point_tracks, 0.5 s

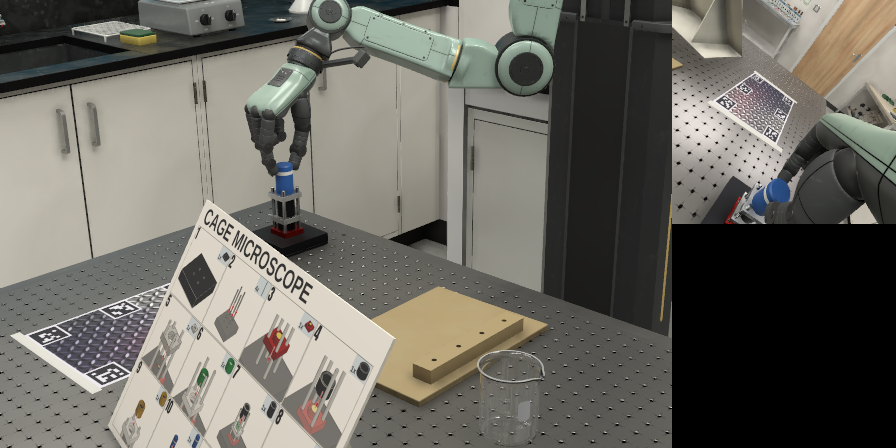R -90 -103 1719, 1 94 33, -76 23 -61, 14, tips 19 33 149, 20 77 150, 9 54 76, -14 52 67. Camera 660, -3 -93 -36
0: (279.2, 92.0, 1.679)
1: (289.3, 160.1, 1.729)
2: (273.6, 163.8, 1.708)
3: (0.019, 0.033, 0.149)
4: (0.020, 0.077, 0.150)
5: (0.009, 0.054, 0.076)
6: (-0.014, 0.052, 0.067)

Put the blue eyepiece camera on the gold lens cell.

0: (279.3, 91.9, 1.679)
1: (290.2, 159.7, 1.730)
2: (272.8, 163.9, 1.707)
3: (0.020, 0.031, 0.149)
4: (0.020, 0.080, 0.151)
